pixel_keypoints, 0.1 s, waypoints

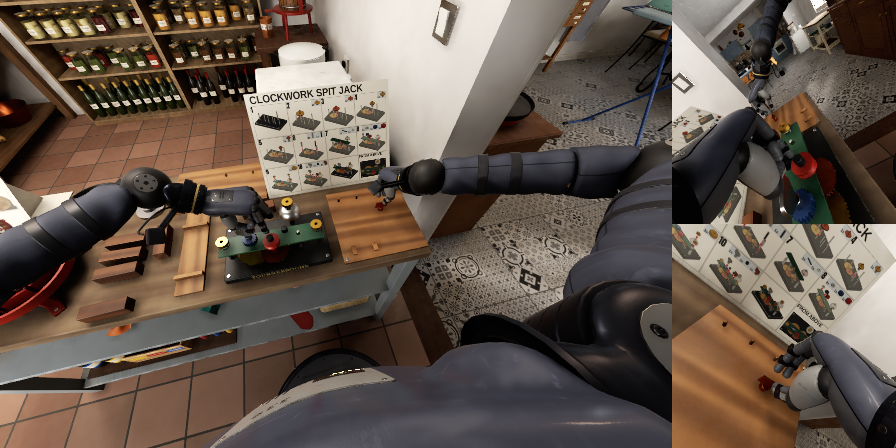R 140 -80 686, -2 51 86, -25 -84 49, 12, tips 15 33 124, 24 61 126, 6 61 125, -10 40 66, -22 39 59. L -165 13 537, 35 53 77, -92 37 16, 0, tips 22 -44 81, 17 -48 125, 6 -44 74, -10 -40 67, -22 -39 60. Base. Camera 1402, 0 -58 -82

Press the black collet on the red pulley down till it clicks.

R555415501548467497544450504t500500500i500500500m500500500r500500500l500500500 L393464516425512513433509513t501500500i500500500m500500500r500500501l501500500 B500500500
